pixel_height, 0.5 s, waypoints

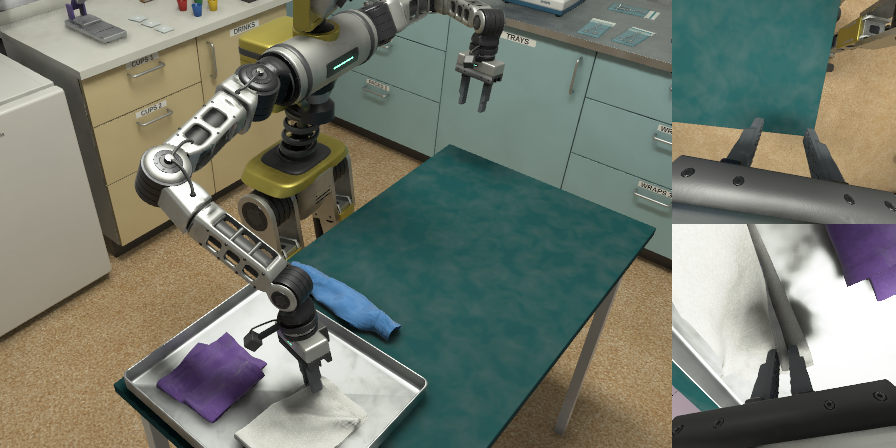R -35 968 771, 17 97 -15, -53 22 82, 13. L 356 800 1529, -7 99 -8, -69 1 72, 51. Base. Camera 1003, 0 62 79, 100 -1 0

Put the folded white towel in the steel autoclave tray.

R311377036485490487496 L471102203500500499500 B500500500
